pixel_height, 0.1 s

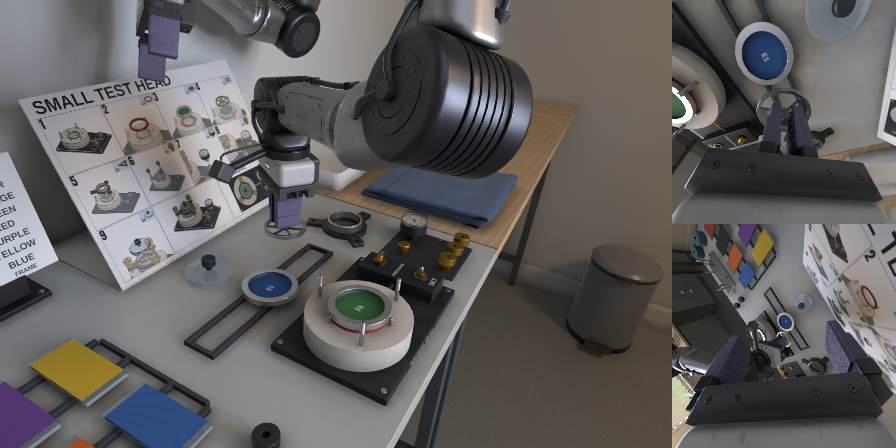R -253 149 732, 4 84 -54, -45 50 74, 94. L -58 353 652, 0 100 0, -44 0 90, 11. Base. Camera 464, 3 49 87, 100 -6 0

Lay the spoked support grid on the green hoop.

R156060315 L304225119500498500490 B500500500
